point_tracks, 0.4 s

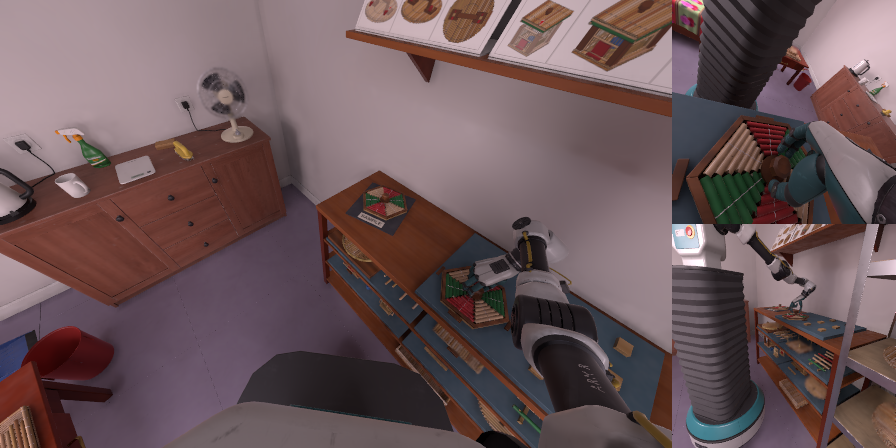R 461 213 728, 1 65 76, -99 11 -9, 40, tips 15 19 125, 24 74 125, 6 74 125, -10 40 66, -21 39 59. Base. Camera 1559, 0 -65 -76
0: (496.9, 270.2, 0.637)
1: (485.5, 287.2, 0.730)
2: (468.3, 289.8, 0.725)
3: (0.015, 0.019, 0.125)
4: (0.024, 0.074, 0.125)
5: (0.006, 0.074, 0.125)
6: (-0.010, 0.040, 0.066)
7: (-0.021, 0.039, 0.059)
base: (0.000, 0.000, 0.000)

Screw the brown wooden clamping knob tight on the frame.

0: (497.3, 270.2, 0.637)
1: (484.5, 288.0, 0.728)
2: (470.0, 289.1, 0.726)
3: (0.015, 0.022, 0.124)
4: (0.024, 0.065, 0.125)
5: (0.006, 0.066, 0.125)
6: (-0.010, 0.040, 0.065)
